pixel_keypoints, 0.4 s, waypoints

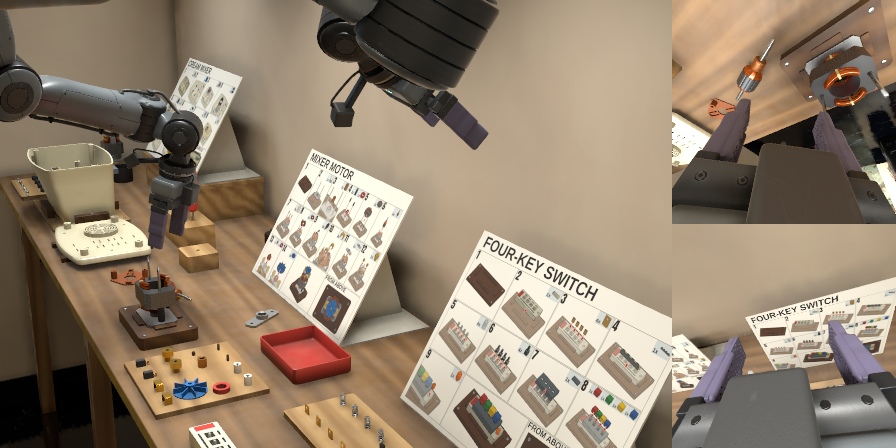R 153 -130 1190, 66 51 55, 42 37 -83, 94. L -326 21 1748, -21 91 37, -32 29 -90, 72. Base. Camera 720, 0 -95 -31

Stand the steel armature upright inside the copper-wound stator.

R559268500 L349445520329525544348517515 B500500500
